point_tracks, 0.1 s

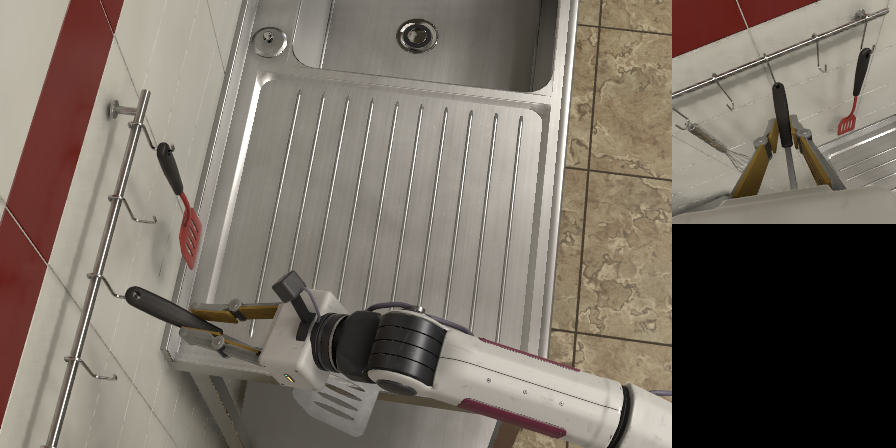R -158 118 1320, -83 -6 55, 35 -82 45, 21. Camera 1761, -4 -42 -91
0: (283.4, 334.7, 1.254)
1: (194.1, 338.5, 1.311)
2: (207.9, 308.8, 1.329)

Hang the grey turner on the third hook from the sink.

0: (284.2, 336.5, 1.260)
1: (197.2, 331.5, 1.318)
2: (204.0, 316.9, 1.327)
